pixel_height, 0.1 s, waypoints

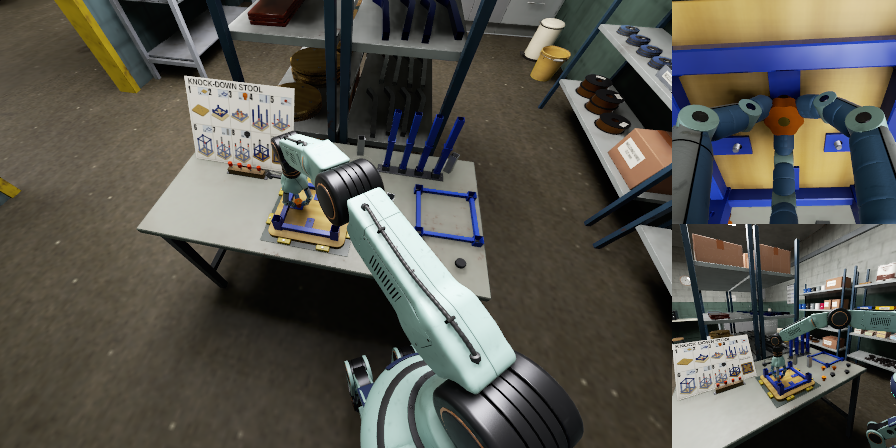R -140 730 578, 0 100 -1, 70 1 71, 21, tips 0 -18 146, 16 9 146, -16 9 145. Base. Camera 783, 0 84 55, 100 0 0

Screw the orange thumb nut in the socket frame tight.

R297200054500530500485t500524486i471483478m528483480 B500500500
